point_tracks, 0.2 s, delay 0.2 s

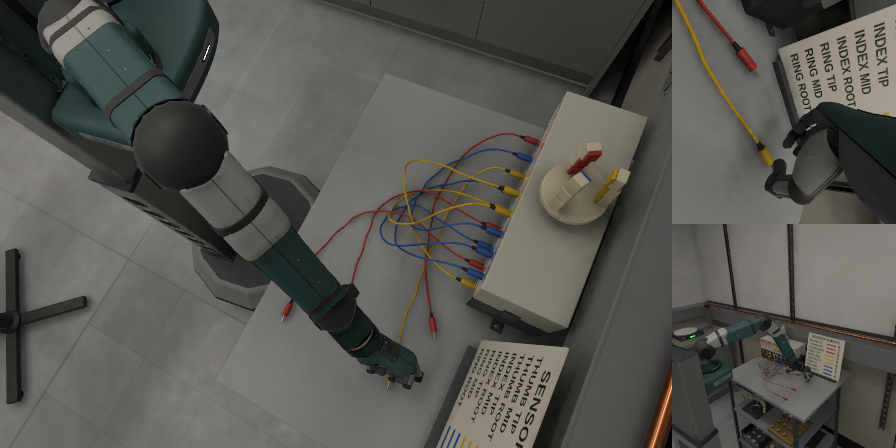R 104 293 865, -1 69 72, 95 23 -21, 10, tips 17 29 106, 18 64 107, 6 44 74. Base. Camera 945, -13 -31 -94
0: (396.8, 346.0, 0.779)
1: (382.2, 375.1, 0.869)
2: (397.7, 380.0, 0.862)
3: (0.017, 0.029, 0.106)
4: (0.018, 0.064, 0.107)
5: (0.006, 0.044, 0.074)
base: (0.000, 0.000, 0.000)

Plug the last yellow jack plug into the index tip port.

0: (396.4, 343.9, 0.808)
1: (382.7, 373.3, 0.896)
2: (397.7, 377.8, 0.890)
